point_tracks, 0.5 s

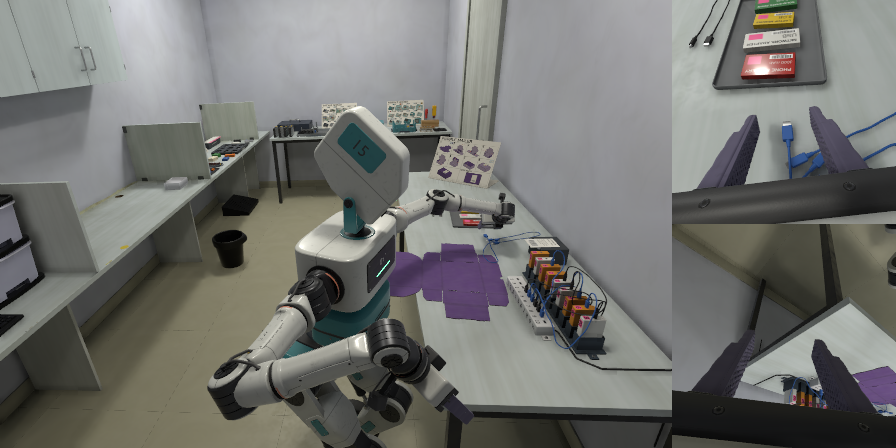R 228 350 780, 56 61 56, -45 -34 83, 70. L 710 10 1847, 8 24 97, 100 -3 -7, 62. Base. Camera 860, -6 -91 -40
0: (424.2, 375.9, 0.713)
1: (467.0, 417.1, 0.743)
2: (435.4, 384.8, 0.817)
10: (494.8, 218.6, 1.731)
11: (495.7, 224.9, 1.844)
12: (477.8, 225.4, 1.850)
base: (0.000, 0.000, 0.000)

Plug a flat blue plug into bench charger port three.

0: (424.4, 375.8, 0.713)
1: (467.2, 417.0, 0.743)
2: (435.6, 384.7, 0.817)
10: (492.9, 226.2, 1.753)
11: (491.1, 232.1, 1.866)
12: (480.5, 232.2, 1.871)
